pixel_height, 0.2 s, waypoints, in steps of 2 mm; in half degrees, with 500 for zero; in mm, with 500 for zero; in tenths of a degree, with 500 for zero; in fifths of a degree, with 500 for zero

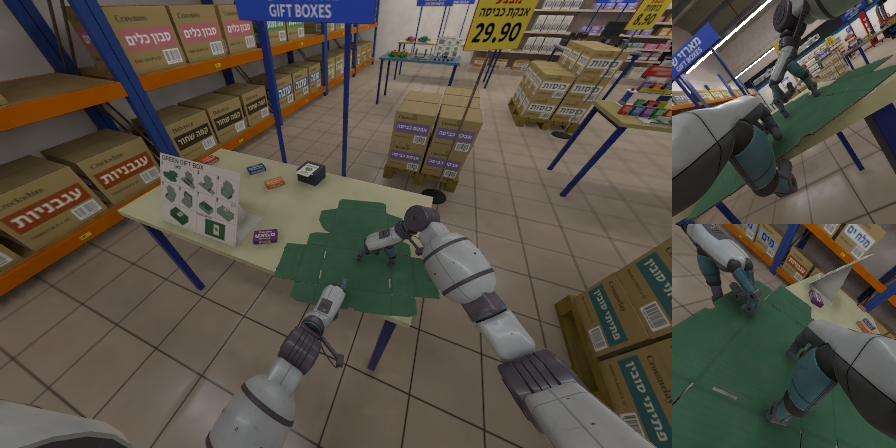R 148 697 503, 0 100 1, -98 0 19, 66, tips 22 0 153, 21 118 154, 9 55 83. L 13 729 368, 20 83 51, -32 55 -77, 24, tips 24 -28 133, 25 -89 135, 8 -54 93. Base. Head 8 45. Camera 1498, 0 70 71, 100 0 0

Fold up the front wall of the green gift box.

R374263392499500500498t499500500i500498501m500500503 L339290396499499500501t500500500i500500500m499500500 B501500500 E502501
